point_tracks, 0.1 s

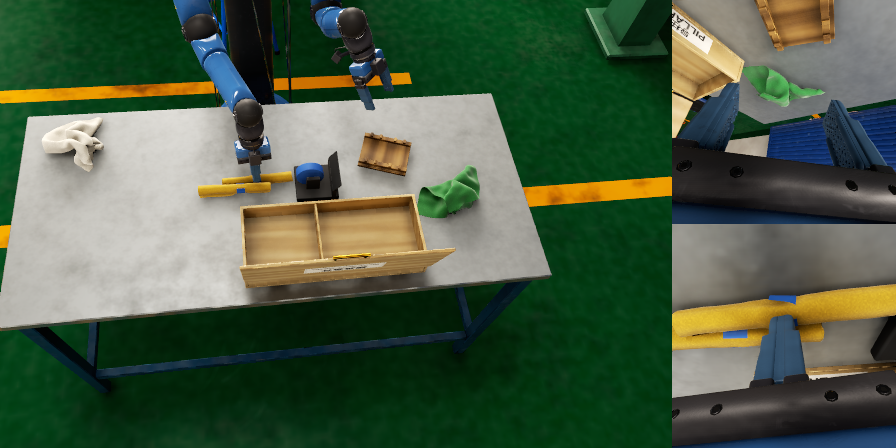R -234 -141 1673, -1 68 73, 96 -19 19, 0. L 120 -357 1595, 35 70 61, 61 -67 42, 80. Base. Camera 2312, 8 -48 -88
0: (251.0, 142.7, 1.586)
1: (251.7, 175.4, 1.671)
2: (258.5, 174.3, 1.675)
10: (364.1, 57.4, 1.521)
11: (388.2, 85.0, 1.616)
12: (367.5, 105.8, 1.574)
base: (0.000, 0.000, 0.000)

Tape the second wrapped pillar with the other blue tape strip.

0: (251.0, 143.1, 1.587)
1: (251.7, 175.9, 1.672)
2: (258.4, 174.7, 1.676)
10: (364.1, 57.6, 1.521)
11: (388.2, 85.2, 1.616)
12: (367.5, 106.0, 1.574)
